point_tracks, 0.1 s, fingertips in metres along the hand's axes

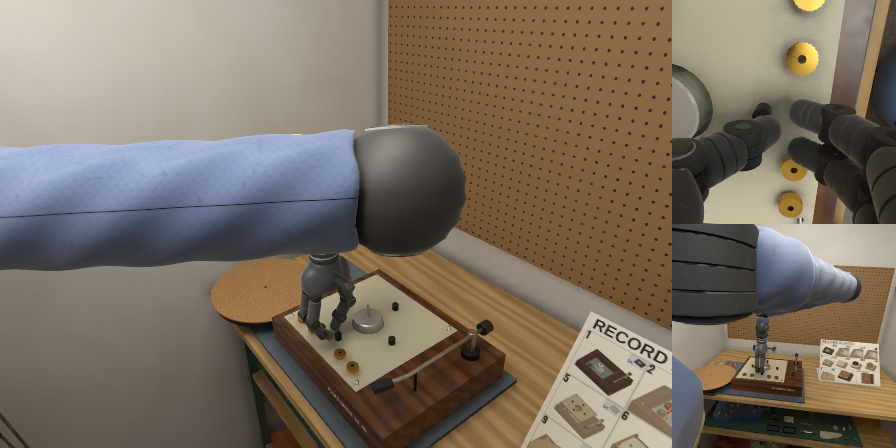R -13 222 991, 6 88 48, -82 32 -48, 5, tips 0 -14 177, 15 13 178, -15 14 178. Base. Camera 796, -5 -88 -47
0: (325.1, 279.6, 0.933)
1: (333.5, 321.9, 0.997)
2: (324.3, 326.6, 0.985)
3 thumb: (0.000, -0.014, 0.177)
4 index: (0.015, 0.013, 0.178)
5 middle: (-0.015, 0.014, 0.178)
base: (0.000, 0.000, 0.000)

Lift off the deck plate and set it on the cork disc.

0: (325.1, 279.7, 0.933)
1: (342.0, 317.6, 1.008)
2: (315.5, 331.2, 0.974)
3 thumb: (0.000, -0.040, 0.177)
4 index: (0.015, 0.039, 0.178)
5 middle: (-0.015, 0.039, 0.178)
